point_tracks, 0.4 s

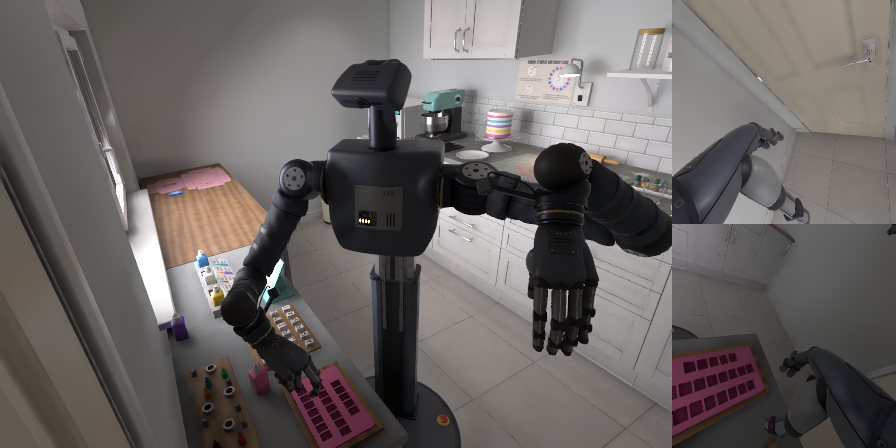R -86 356 836, 7 90 44, 91 12 -39, 66, tips 15 6 125, 24 87 126, 7 87 126, -10 40 66, -21 39 59. L 299 136 557, 7 90 44, 32 -44 84, 96, tips 15 12 123, 21 -106 124, 4 -106 125, -13 -107 122, -28 -104 102. Base. Camera 860, -7 -90 -44
0: (289.8, 341.9, 0.784)
1: (279.8, 377.4, 0.853)
2: (313.8, 388.3, 0.820)
3: (0.015, 0.006, 0.125)
4: (0.024, 0.087, 0.126)
5: (0.007, 0.087, 0.126)
6: (-0.010, 0.040, 0.066)
7: (-0.021, 0.039, 0.059)
10: (551.7, 244.2, 0.504)
11: (532.3, 291.7, 0.606)
12: (542.7, 342.3, 0.508)
13: (0.015, 0.012, 0.123)
14: (0.021, -0.106, 0.124)
15: (0.004, -0.106, 0.125)
16: (-0.013, -0.107, 0.122)
17: (-0.028, -0.104, 0.102)
base: (0.000, 0.000, 0.000)

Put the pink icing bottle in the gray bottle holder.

0: (289.9, 341.7, 0.784)
1: (279.9, 377.3, 0.853)
2: (313.9, 388.2, 0.820)
5: (0.007, 0.088, 0.126)
10: (551.8, 243.8, 0.505)
11: (532.4, 291.5, 0.606)
12: (542.9, 341.9, 0.508)
base: (0.000, 0.000, -0.220)
